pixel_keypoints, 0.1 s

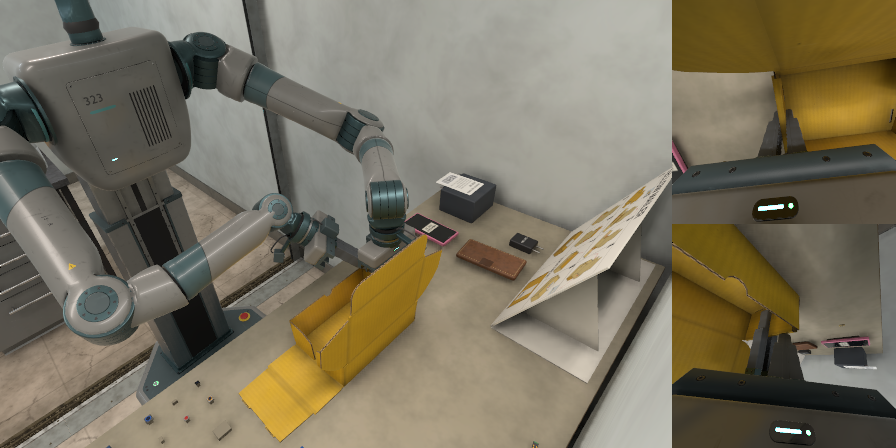R 83 95 914, 83 45 33, 1 -60 80, 0. L 117 161 918, 9 80 59, -72 46 -52, 9. Base. Camera 715, -8 -80 -60

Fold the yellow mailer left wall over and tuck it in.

R491524485533567488533558489 L551547503548610505554602501 B500500500
